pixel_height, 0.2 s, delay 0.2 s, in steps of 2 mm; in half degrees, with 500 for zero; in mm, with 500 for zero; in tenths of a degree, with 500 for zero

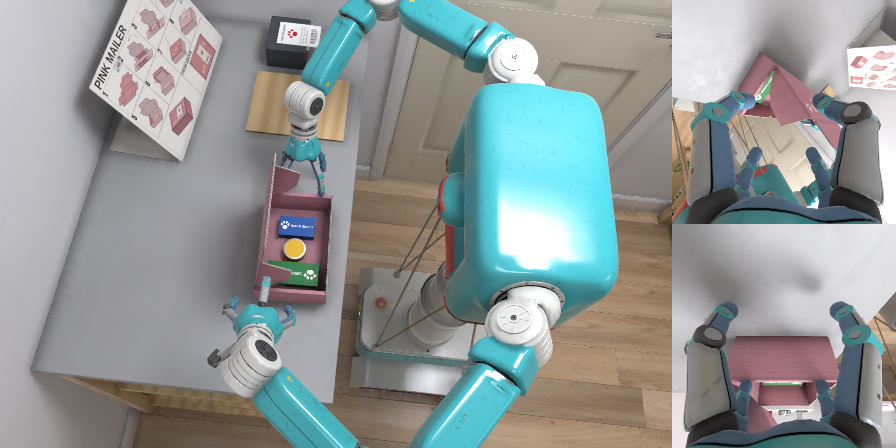R -24 1199 668, -2 92 -40, 67 -28 -68, 123, tips 0 -68 123, 68 0 123, 0 68 123, -68 0 123. L -89 1021 295, -2 75 66, -98 -13 12, 83, tips 0 48 123, 48 0 123, 0 -48 124, -48 0 123. Base. Camera 2115, 4 91 41, 100 -5 0

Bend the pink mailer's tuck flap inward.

R302179454503499500485t500500499i500500500m500481504r503500501 L261286552445544541520t500512500i512500500m500488500r488500500 B500500500
